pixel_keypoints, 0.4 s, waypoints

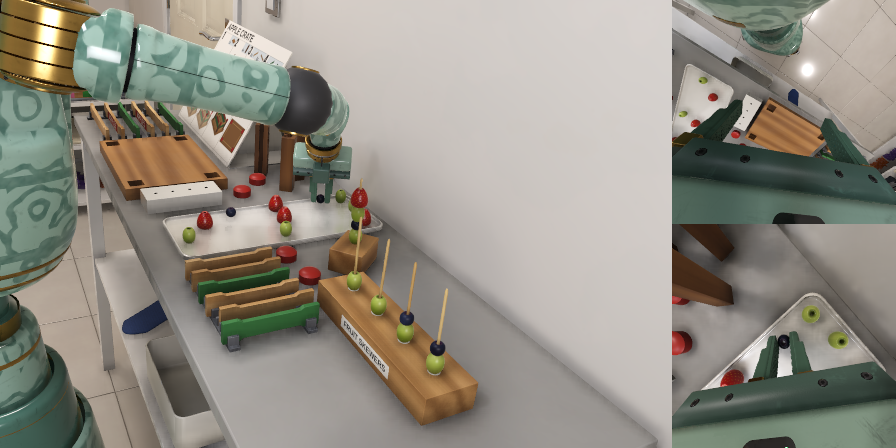R -31 -58 1314, -6 67 74, 100 8 0, 17. L -477 -291 1128, -8 90 43, -74 -35 58, 110. Base. Camera 548, 8 -90 -43

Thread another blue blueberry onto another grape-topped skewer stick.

R488343446481414451496417448 L223148500213243500249264500 B500500500
